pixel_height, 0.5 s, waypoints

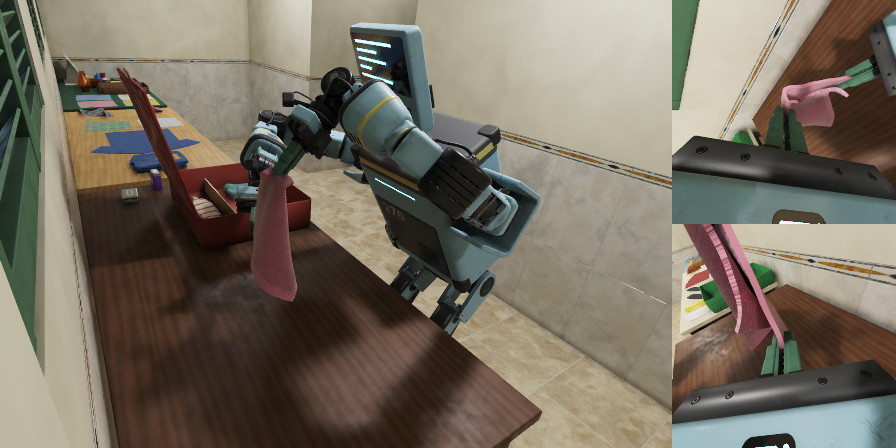R -156 432 802, 5 36 -93, -100 0 -5, 3. L -94 269 757, -54 70 -46, 33 69 65, 4. Base. Camera 654, 3 45 89, 100 -6 0

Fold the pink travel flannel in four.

R251220230523493512498 L282183362517526501499 B500500500
